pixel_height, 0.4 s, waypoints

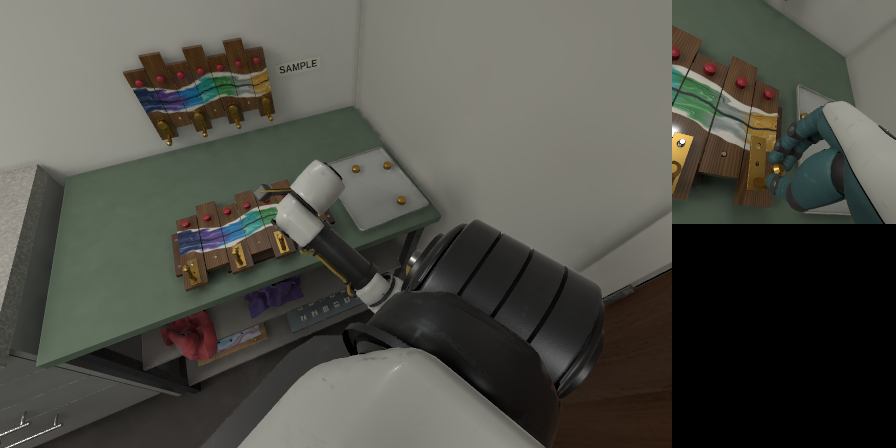R -55 557 445, 0 100 0, -9 0 100, 8, tips 15 33 125, 24 56 125, 7 56 126, -10 43 56, -22 42 51. Base. Head -48 54. Camera 685, 0 81 59, 100 0 0

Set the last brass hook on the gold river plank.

R313209127500500500492t501511497i499495498m499494497r500500500l500500500 B495501476
